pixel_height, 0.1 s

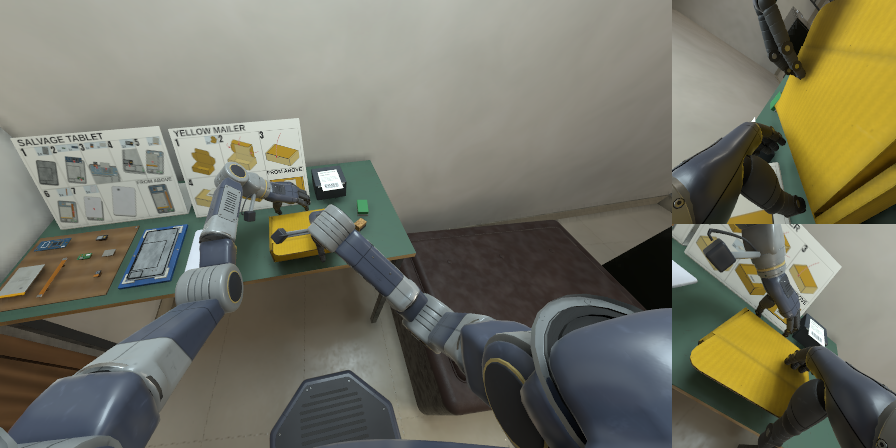R -47 521 382, -1 100 6, -19 -6 98, 96, tips 15 -13 123, 21 105 124, 4 106 125, -13 107 122, -28 104 102. L -150 564 545, 6 95 31, -98 11 -16, 80, tips 15 0 125, 21 -94 125, 4 -94 126, -12 -95 122, -27 -95 107. Base. Camera 617, 0 76 65, 100 0 0

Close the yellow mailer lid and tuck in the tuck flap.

R318239095500500500500t500500500i499501500m500498501r500499500l501500500 L292209053500500500501t500500500m500500500r500500500l500499500 B500500500
